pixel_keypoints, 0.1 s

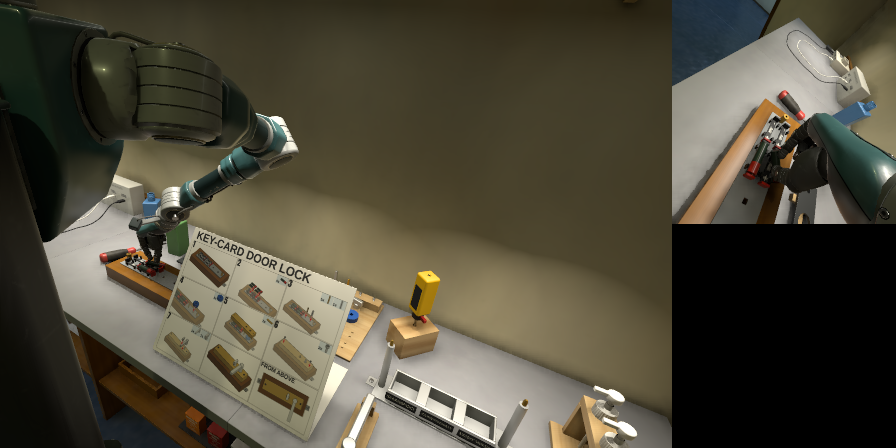R -540 98 954, -12 90 43, -88 -29 37, 3, tips 15 33 125, 16 58 124, 7 43 74, -10 40 66, -21 39 60. Base. Camera 637, 11 -90 -42

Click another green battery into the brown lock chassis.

R312494501321551499314545502t500500499i499507502m500500499r499500500l501500499 B500500500
